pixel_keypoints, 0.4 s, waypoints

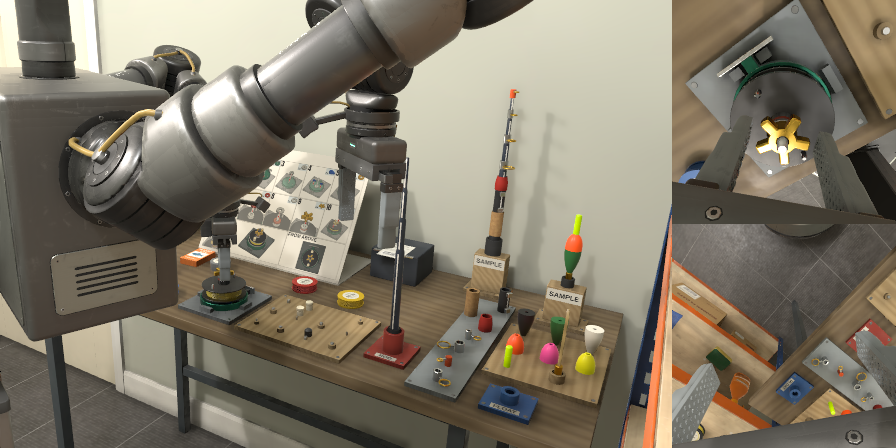R 39 0 802, -4 95 30, -40 -30 87, 110. L -232 94 1257, -4 95 31, 23 31 -92, 50. Camera 561, 4 -95 -31

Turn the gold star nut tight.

R533365499551522499508479499 L387484501402570514375560487
